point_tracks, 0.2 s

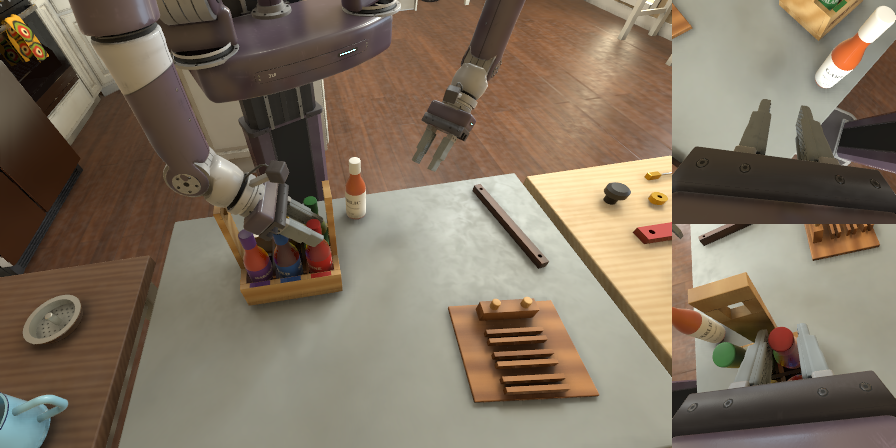R -40 11 591, 76 41 51, 4 76 -65, 32. L 202 -140 737, -43 86 28, -69 -52 51, 32. Base. Camera 614, -7 -65 -75
0: (253.8, 199.4, 0.530)
1: (312.8, 218.1, 0.608)
2: (312.6, 240.3, 0.575)
10: (453.4, 109.5, 0.703)
11: (415.4, 155.7, 0.751)
12: (434.6, 165.4, 0.724)
base: (0.000, 0.000, 0.000)

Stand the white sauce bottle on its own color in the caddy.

0: (248.5, 186.2, 0.507)
1: (310.5, 207.4, 0.585)
2: (310.2, 229.8, 0.551)
10: (446.8, 97.8, 0.683)
11: (403.0, 142.7, 0.739)
12: (430.1, 157.6, 0.699)
